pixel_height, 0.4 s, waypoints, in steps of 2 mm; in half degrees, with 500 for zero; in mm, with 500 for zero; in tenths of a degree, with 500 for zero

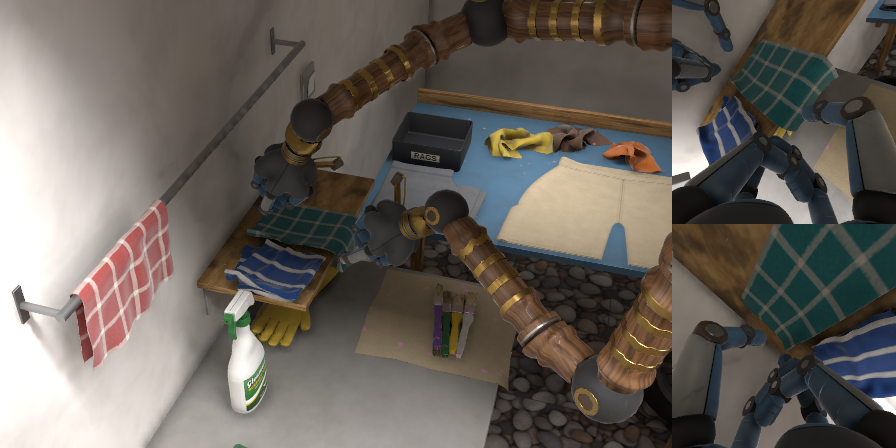R -156 1019 1457, -36 89 27, -40 11 -91, 29, tips 0 -47 176, -26 0 110, 0 2 173, 17 0 141. L 23 1065 1376, -59 65 48, 59 -6 81, 55, tips 0 47 176, -27 0 110, 0 -27 179, 14 0 140. Base. Camera 2206, -1 59 81, 100 1 0

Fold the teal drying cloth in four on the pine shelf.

R271202599493503505500t500500500i500500503m500500500r507500490 L355249570491510512501t500500500i501500504m500500500r506500489
